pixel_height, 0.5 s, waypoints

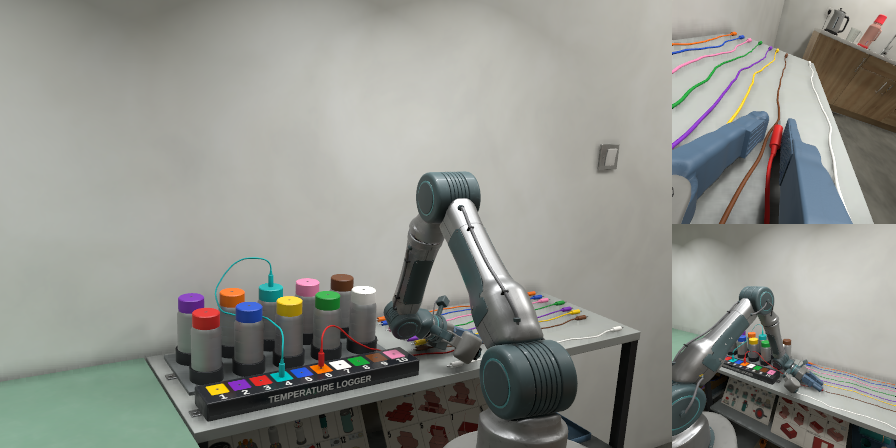R 382 673 1658, 83 37 42, 47 -5 -88, 21. Base. Camera 691, 1 22 98, 100 -3 0

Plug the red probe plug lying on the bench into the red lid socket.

R475340015499500500479 B500500500
